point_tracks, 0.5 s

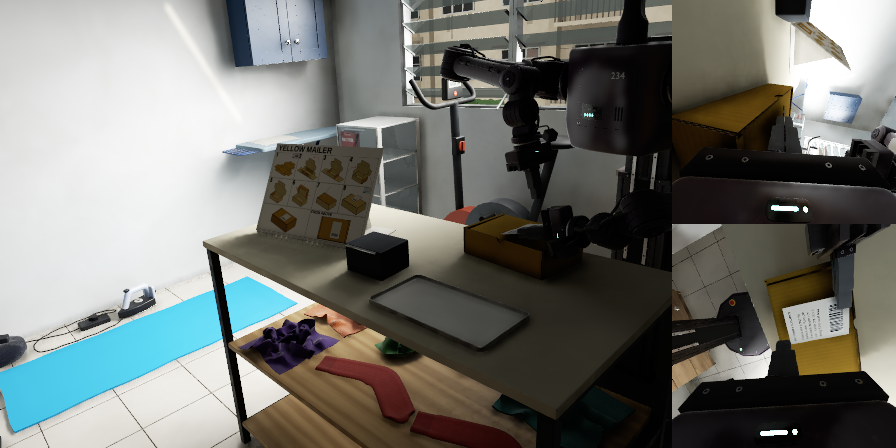R 504 -75 1274, 25 95 17, -89 30 -35, 0. L 447 21 1203, -51 3 86, -22 -97 -10, 0. Base. Camera 1337, -9 -94 -32
0: (526.5, 146.3, 1.254)
1: (538.4, 191.9, 1.278)
2: (532.5, 194.1, 1.271)
10: (569.0, 231.1, 1.100)
11: (522.6, 227.6, 1.202)
12: (524.1, 235.8, 1.204)
base: (0.000, 0.000, 0.000)

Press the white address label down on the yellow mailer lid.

0: (534.8, 169.5, 1.247)
1: (546.5, 215.0, 1.271)
2: (540.6, 217.3, 1.264)
10: (568.8, 230.7, 1.101)
11: (522.3, 227.4, 1.203)
12: (523.9, 235.6, 1.205)
